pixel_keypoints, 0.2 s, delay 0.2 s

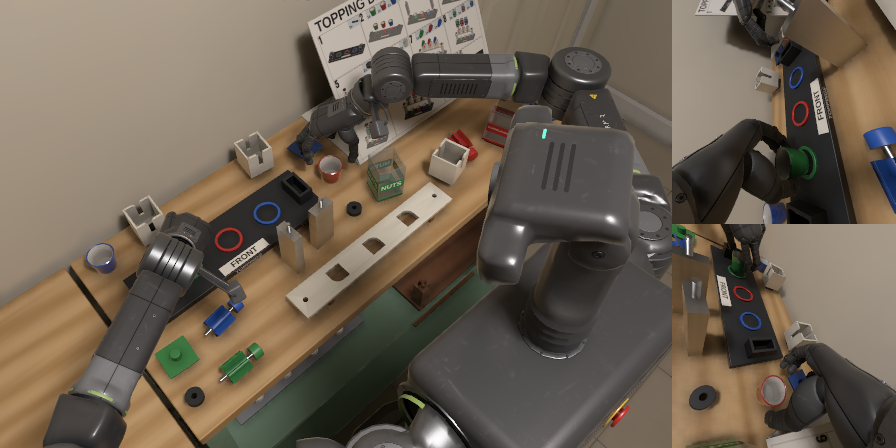R -11 -131 1111, 1 56 83, -100 -4 4, 66, tips 15 6 125, 24 87 126, 6 87 125, -10 40 66, -21 39 60. L -266 56 990, -44 39 81, -31 78 -54, 40, tips 15 -18 124, 24 -73 125, 6 -72 125, -10 -43 56, -22 -41 51. Base. Camera 905, -1 -56 -83

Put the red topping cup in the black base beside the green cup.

R493349522513414521475411520t500504500i500496500m500494500r500500499l500500500 L363510507342566511354535503t500489499i499506499m500504498r500501500l501501501 B500500500
